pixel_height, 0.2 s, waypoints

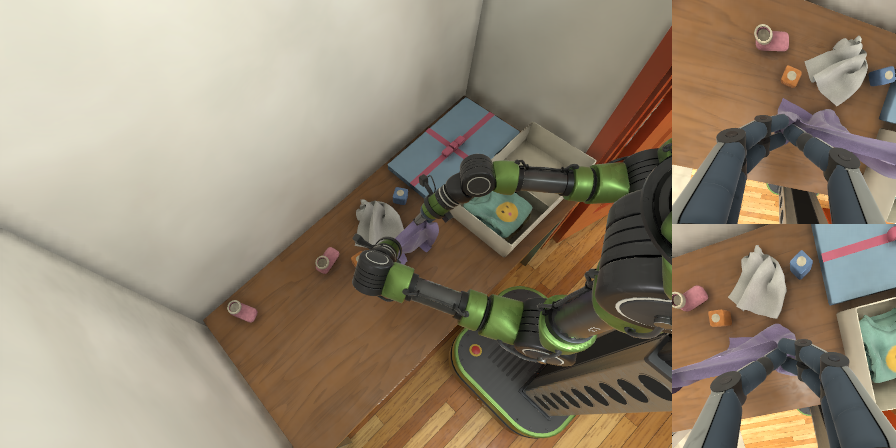R 96 1029 505, -18 96 21, 85 5 53, 0, tips 0 -6 144, 12 2 146, -12 3 146. L -42 1030 380, -18 96 20, 62 -5 78, 0, tips 0 8 144, 12 -3 146, -12 -4 146. Base. Camera 1257, -13 89 43, 99 15 0

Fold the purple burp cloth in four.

R426216228500500500501t500522487i500483490m500484491 L377262227500500500500t500478489i500516492m500517491 B500500500
